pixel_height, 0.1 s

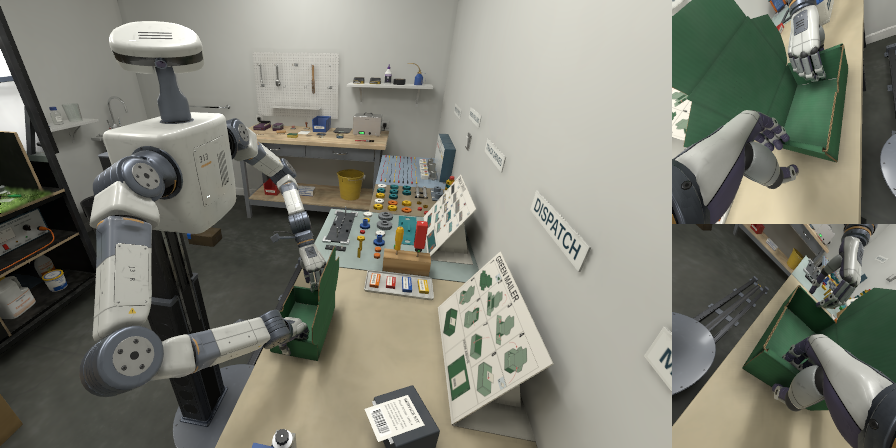R -133 785 682, 6 100 4, 21 -5 98, 21, tips 15 29 123, 21 65 125, 4 65 124, -13 64 122, -28 63 109. L -84 730 912, 2 100 -3, -48 3 88, 35, tips 15 -21 125, 21 -74 125, 5 -67 123, -12 -73 121, -28 -75 109. Base. Camera 812, 0 47 88, 100 -1 0

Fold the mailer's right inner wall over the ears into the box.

R289347023505500499484t503524491i500485495m500496499r501496499l500500500 L309285069503501503504t500500500i498531490m510463503r500501500l500500500 B500500500
